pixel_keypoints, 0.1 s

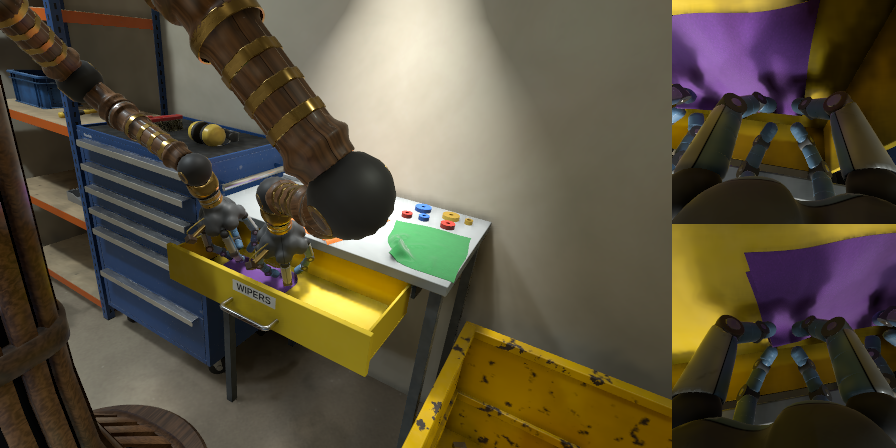R -134 127 1085, 0 67 74, -18 -73 66, 39, tips 0 -29 178, 29 0 179, 0 29 179, -29 0 179. L -281 78 1164, 24 76 61, -93 35 -6, 37, tips 0 29 178, 29 0 179, 0 -28 178, -29 0 178. Base. Camera 1342, 8 -91 -41

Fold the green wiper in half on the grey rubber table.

R445516490450573489448548490t500500500i500500500m500500500r500500500 L385483492391537490413525491t500500500i500500500m500500500r500500500 B500500500
